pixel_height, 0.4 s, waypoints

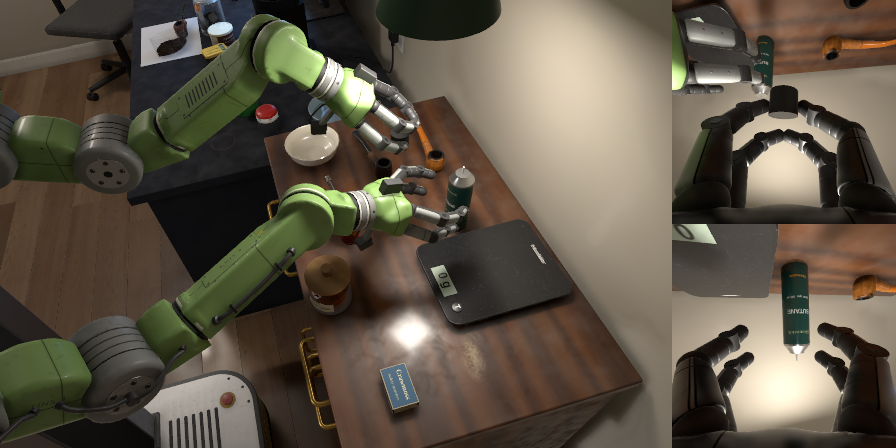R 124 603 532, 83 38 40, -43 -1 90, 77, tips 18 -47 146, 18 46 147, -18 46 147, -18 -46 146. L 74 513 617, 76 65 4, -6 0 100, 28, tips 18 21 147, 18 -23 147, -18 -6 142, -18 6 142. Camera 722, -6 77 63, 100 8 0

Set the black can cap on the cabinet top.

R438228144492507517507t500496500i500504500m500504500r500496500 L353153188500489501485t500482494i500524491m500506497r500494497
